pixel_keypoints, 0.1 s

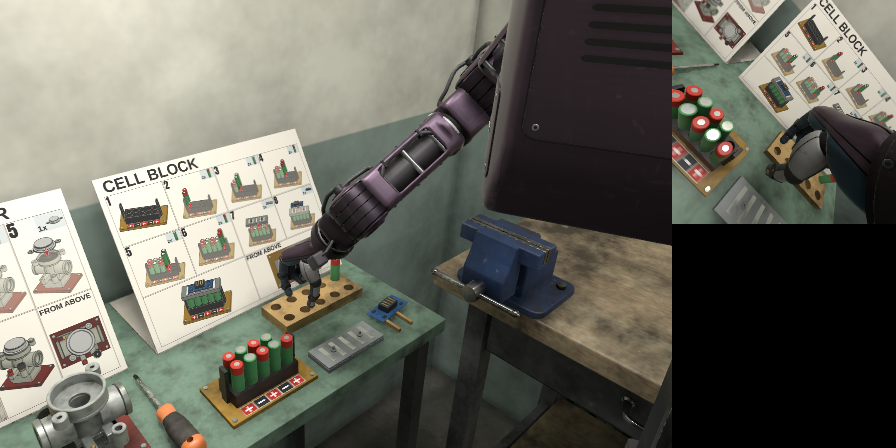R -57 113 858, -2 88 47, -79 -30 54, 20, tips 13 17 105, 13 62 106, 5 37 61, -8 34 54, -17 32 48. Camera 1415, 2 -88 -47

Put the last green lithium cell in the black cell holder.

R474479560483581558467570555t499500500i499499500m500500501r500500501l500500500
